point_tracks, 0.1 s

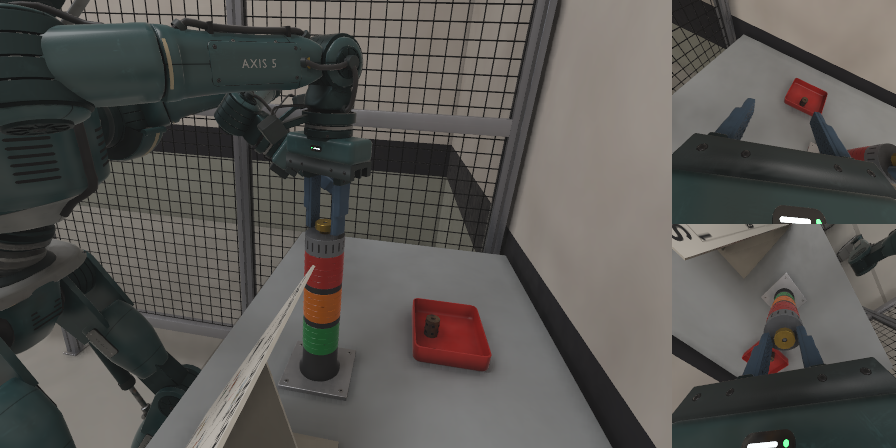R -15 -3 526, -5 93 36, -79 -26 56, 35. L -6 -77 696, 78 54 31, 11 37 -92, 78. Base. Camera 1217, 5 -93 -36
0: (327.4, 135.1, 0.483)
1: (339.5, 225.8, 0.511)
2: (309.6, 216.0, 0.541)
10: (279.2, 143.5, 0.659)
11: (334.9, 189.6, 0.651)
12: (329.5, 175.5, 0.741)
base: (0.000, 0.000, 0.000)

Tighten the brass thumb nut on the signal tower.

0: (327.4, 134.8, 0.483)
1: (343.1, 222.6, 0.522)
2: (305.4, 218.3, 0.531)
10: (279.1, 143.6, 0.659)
11: (334.8, 189.8, 0.651)
12: (329.4, 175.6, 0.741)
